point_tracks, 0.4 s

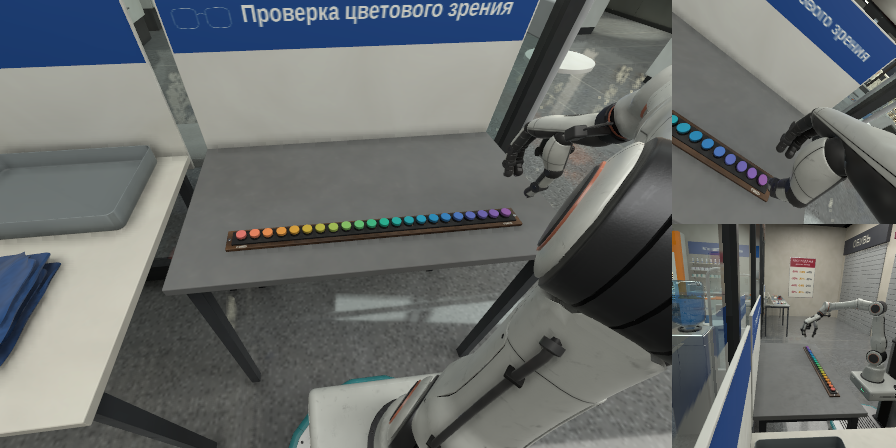R 428 -103 673, 0 64 77, -13 -76 64, 48, tips 21 32 177, 34 101 178, 9 101 178, -14 58 93, -31 56 84. Base. Camera 564, 0 -68 -73
0: (551.5, 131.8, 0.581)
1: (530.1, 188.0, 0.651)
2: (514.1, 168.4, 0.695)
3: (0.021, 0.032, 0.177)
4: (0.034, 0.101, 0.178)
5: (0.009, 0.101, 0.178)
6: (-0.014, 0.058, 0.093)
7: (-0.031, 0.056, 0.084)
base: (0.000, 0.000, 0.000)

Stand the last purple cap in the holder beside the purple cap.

0: (572.6, 123.7, 0.566)
1: (547.8, 182.4, 0.636)
2: (530.9, 162.8, 0.679)
4: (0.034, 0.100, 0.178)
5: (0.009, 0.100, 0.178)
6: (-0.014, 0.057, 0.094)
7: (-0.030, 0.056, 0.084)
